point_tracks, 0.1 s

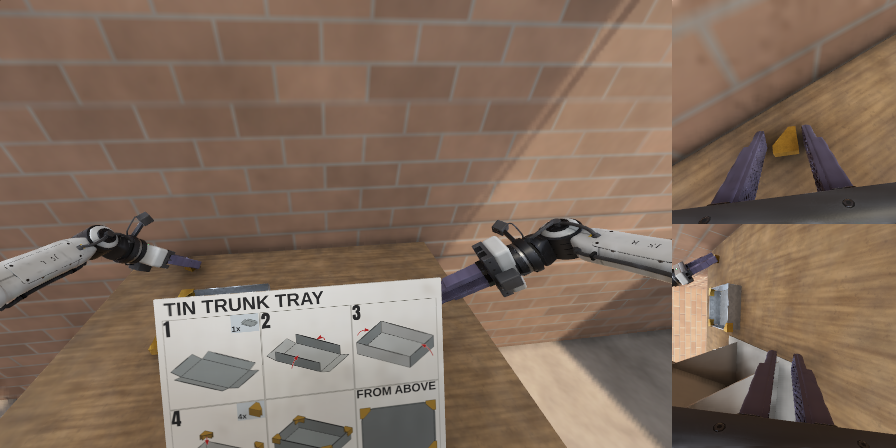R 221 161 521, -79 52 34, 62 66 42, 20. L -469 123 746, 22 32 92, 94 18 -29, 46. Base. Camera 530, 0 -84 -54
0: (488.0, 270.9, 0.481)
1: (429.8, 290.0, 0.513)
2: (437.6, 299.6, 0.529)
10: (153.2, 254.0, 0.636)
11: (196.5, 263.8, 0.736)
12: (180.8, 259.1, 0.756)
base: (0.000, 0.000, 0.000)

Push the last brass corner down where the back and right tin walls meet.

0: (488.0, 270.9, 0.481)
1: (429.8, 290.0, 0.513)
2: (437.6, 299.6, 0.530)
10: (153.2, 254.0, 0.636)
11: (190.9, 262.1, 0.743)
12: (186.2, 260.7, 0.749)
